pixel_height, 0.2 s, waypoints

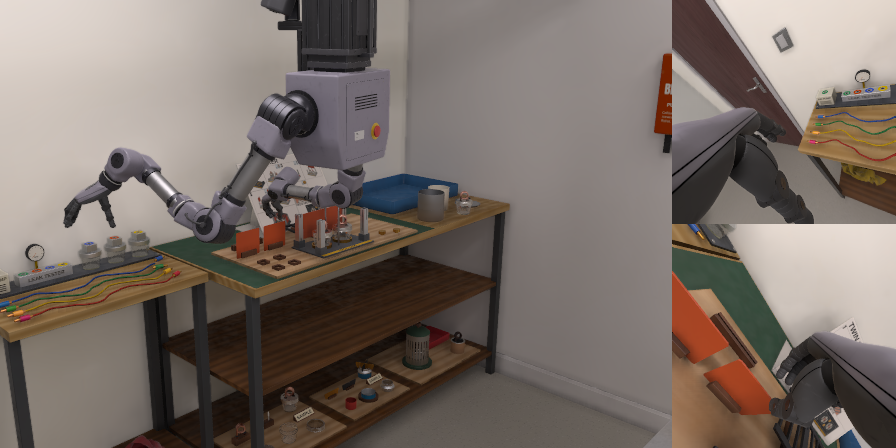R -239 751 2715, 17 92 35, -77 -9 63, 27, tips 15 26 124, 22 68 126, 5 68 125, -11 40 66, -27 38 59. L -707 570 1989, -9 99 9, 100 9 2, 96, tips 15 12 123, 26 -105 124, 5 -106 125, -16 -106 122, -40 -102 103. Base. Camera 897, 0 28 96, 100 0 0

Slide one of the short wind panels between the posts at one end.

R275217138500500500501t500500501i500500500m500500501r500501500l500500500 Lt500500500 B500500500
